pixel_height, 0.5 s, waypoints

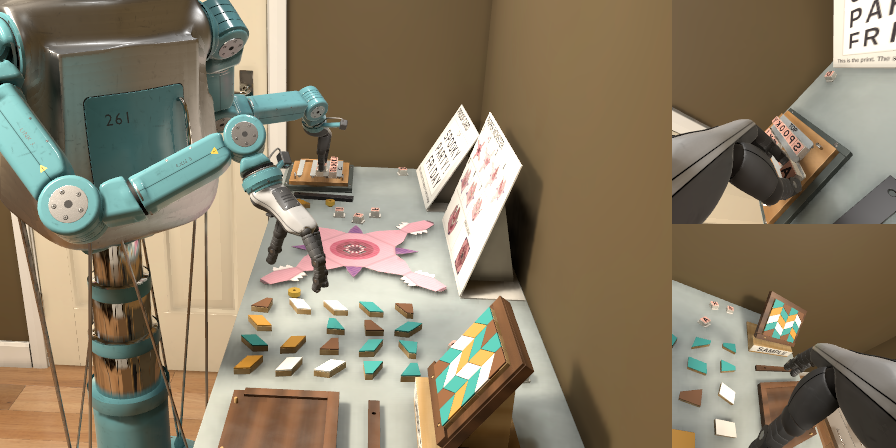R -51 535 1109, 0 100 0, 71 0 -71, 96, tips 15 -12 123, 21 106 124, 4 106 125. L -20 656 2031, 0 100 -1, -14 -1 -99, 9, tips 15 -30 124, 16 -63 125, 7 -44 63. Base. Camera 733, 1 38 93, 100 -3 0

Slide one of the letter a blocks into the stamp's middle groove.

R295268197 L319169056501490500491t503485495i501515495m500499500 B500500500
